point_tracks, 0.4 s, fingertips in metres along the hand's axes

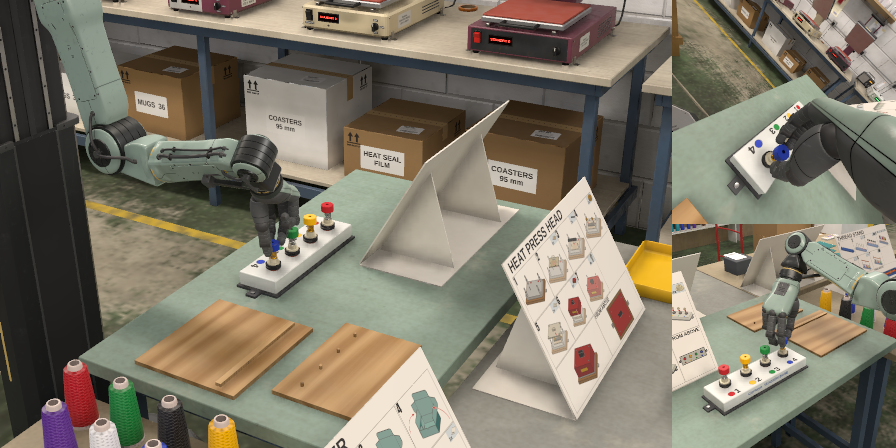R -129 36 1979, 2 90 43, 25 -42 87, 31, tips 20 31 149, 31 81 151, 8 82 150, -14 48 80. Base. Camera 988, -2 -90 -43
0: (267.6, 185.8, 1.927)
1: (266.8, 246.4, 1.957)
2: (274.6, 235.2, 2.002)
3 thumb: (0.020, 0.031, 0.149)
4 index: (0.031, 0.081, 0.151)
5 middle: (0.008, 0.082, 0.150)
6 ring: (-0.014, 0.048, 0.080)
base: (0.000, 0.000, 0.000)

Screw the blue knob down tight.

0: (268.1, 185.8, 1.927)
1: (267.8, 245.1, 1.962)
2: (274.1, 236.4, 1.997)
3 thumb: (0.020, 0.037, 0.149)
4 index: (0.031, 0.074, 0.150)
5 middle: (0.008, 0.076, 0.150)
